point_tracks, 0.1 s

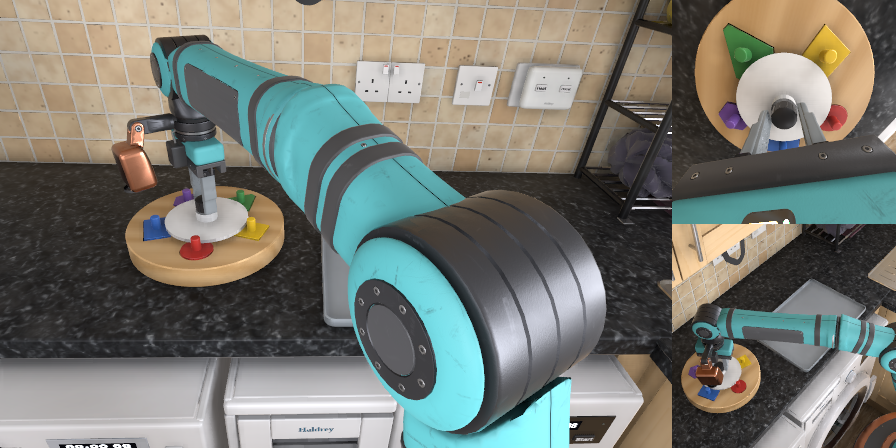R -226 -41 766, -5 83 55, 57 47 -67, 38. Camera 476, 5 -84 -55
0: (195.1, 133.7, 0.701)
1: (197.9, 192.2, 0.786)
2: (210.2, 206.9, 0.747)

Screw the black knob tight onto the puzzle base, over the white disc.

0: (195.3, 133.4, 0.700)
1: (190.1, 195.4, 0.775)
2: (218.2, 203.0, 0.758)
